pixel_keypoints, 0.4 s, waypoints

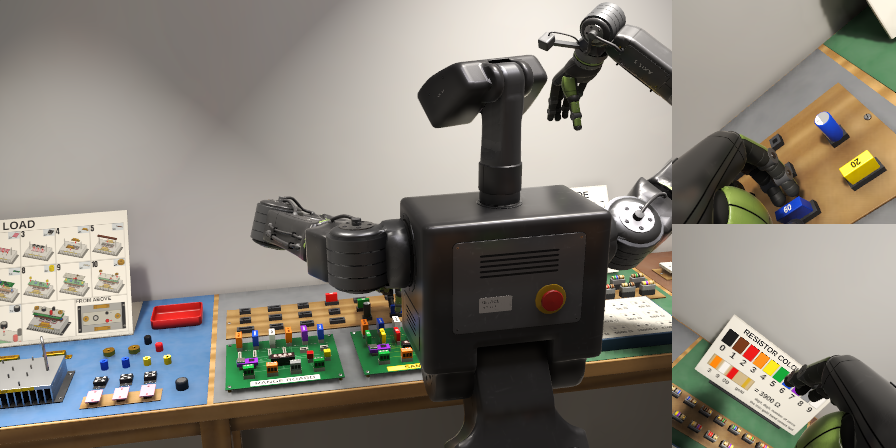R 477 -217 1502, 4 95 31, -13 -30 94, 96, tips 15 -12 123, 21 106 124, 4 106 125, -13 107 122, -28 104 102. L 144 192 1712, 3 94 35, 13 35 -93, 17, tips 15 -31 124, 24 -63 125, 6 -63 125, -10 -40 66, -21 -39 59. Base. Camera 753, -5 -95 -31

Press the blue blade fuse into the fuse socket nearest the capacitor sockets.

R729256500738351500715337500t500500500 L559549500561623502557614498t500495500i500503500m500505500l499500500 B500501500
